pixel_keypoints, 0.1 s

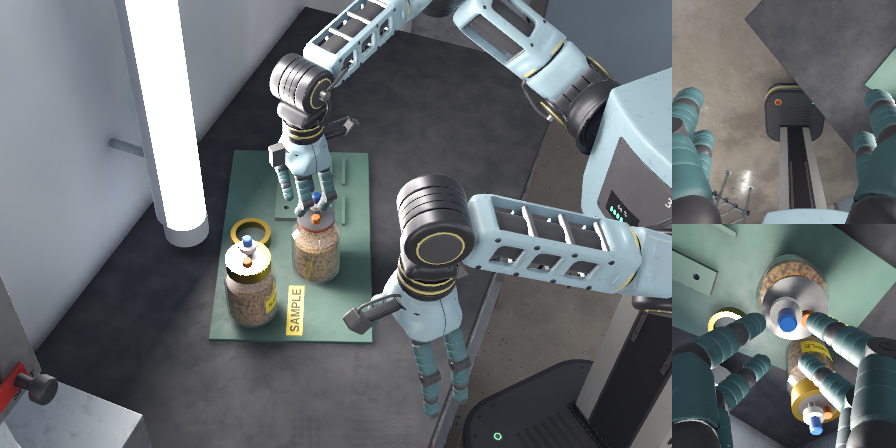R -48 -41 1319, -1 68 73, 46 65 -60, 28, tips 19 -20 131, 19 24 131, -19 19 131, -19 -19 131. L 89 146 953, -2 67 74, -46 -66 59, 112, tips 19 66 131, 19 -66 131, -19 -66 131, -19 66 131. Base. Camera 1122, 2 -67 -74

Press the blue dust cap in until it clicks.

R467368497462443496474469498t500499500i500496500m500501500r500499500 L587594500548629500609760500 B500500500
